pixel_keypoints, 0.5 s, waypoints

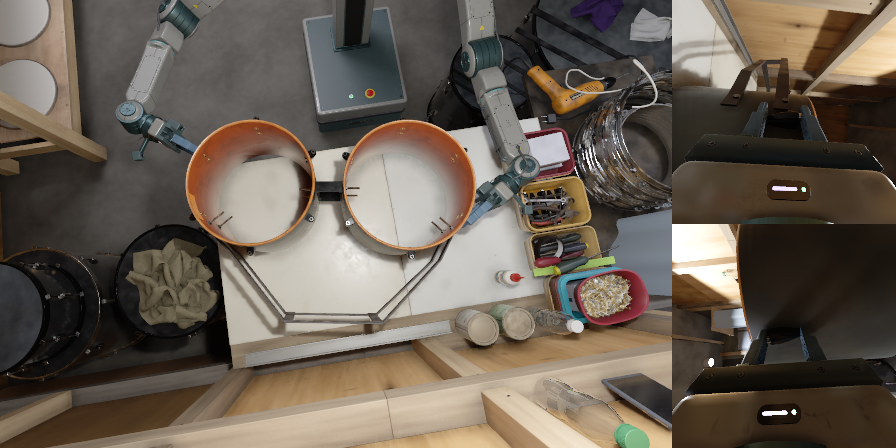R -370 -192 998, 88 47 -6, 0 13 99, 46. L 352 -8 988, -75 66 -8, 0 -13 -99, 46. Camera 1182, 0 -13 -99

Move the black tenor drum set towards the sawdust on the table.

R321357474356383477364393469 L665448473636490476628495468
